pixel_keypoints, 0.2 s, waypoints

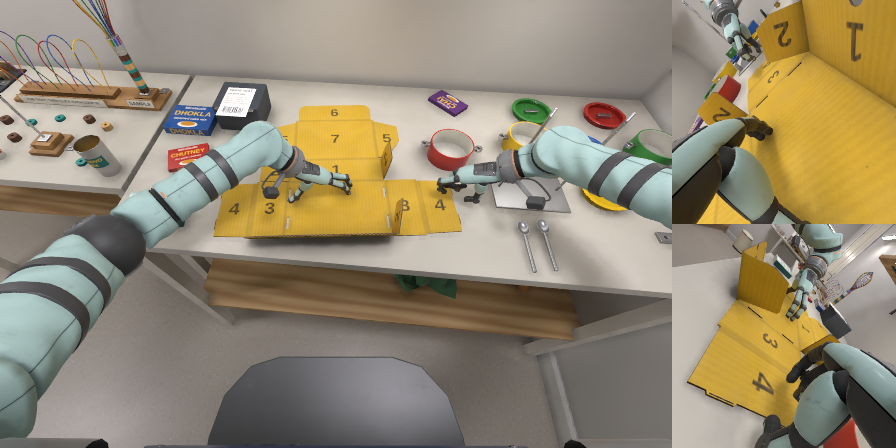R 264 -60 656, -14 48 87, -94 -33 3, 25, tips 13 13 90, 13 65 91, 6 37 62. L -38 -61 686, 0 52 85, -98 16 -10, 81, tips 13 28 92, 16 -106 92, 3 -109 90. Base. Head 0 52. Camera 550, 0 -53 -85

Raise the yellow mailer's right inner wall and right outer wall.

R645406503626465502604453503t500500500i500501500m500500500 L481412515462469511504460513t500493505i501505503m501503502 B500500500
